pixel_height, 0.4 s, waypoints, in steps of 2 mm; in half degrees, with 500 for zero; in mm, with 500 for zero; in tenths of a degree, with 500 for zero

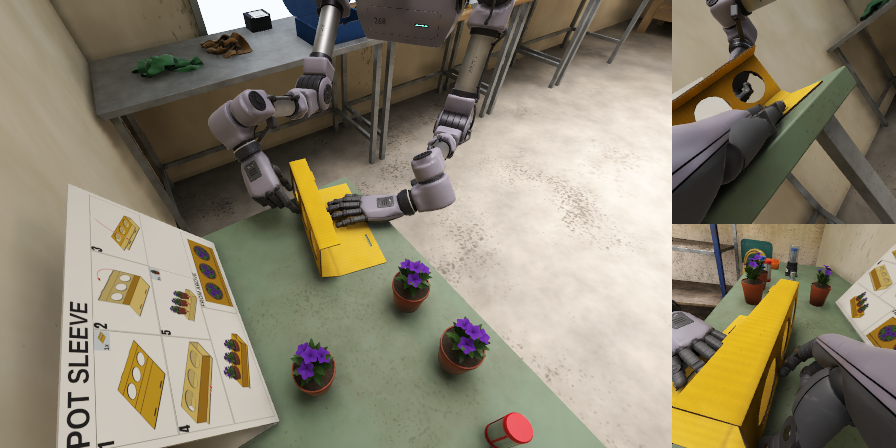R -136 540 556, 43 89 13, 20 5 -98, 47, tips 14 4 124, 24 89 125, 5 43 74, -11 40 66, -27 37 59. L 37 639 551, -43 90 1, 90 43 -4, 29, tips 56 -104 74, 30 -143 97, 5 -153 101, -20 -144 97, -44 -122 85. Base. Camera 1445, -3 75 66, 100 4 0

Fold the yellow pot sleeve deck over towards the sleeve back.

R296196454499499503499t501500500i500500500m500500500r500500500l500500500 L359225398501499493486t500500501i499509510m500508509r501505506l500500500 B500500500
